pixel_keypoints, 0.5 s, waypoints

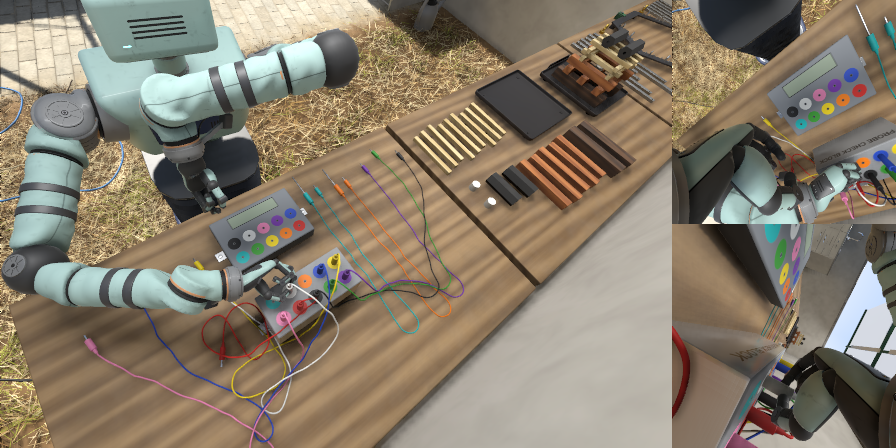R -89 138 656, 78 55 29, 41 -80 44, 1, tips 11 29 89, 15 48 91, 5 38 53. L -219 -24 600, 56 82 11, 57 -29 -77, 10, tips 14 -23 91, 15 -56 92, 5 -36 62. Base. Camera 1584, 14 -46 -88

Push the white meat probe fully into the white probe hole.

R408554504456602506459593501t501500500i500499500m500500500 L348405498389479495384487502t500500500i500501500m500500500 B500500500
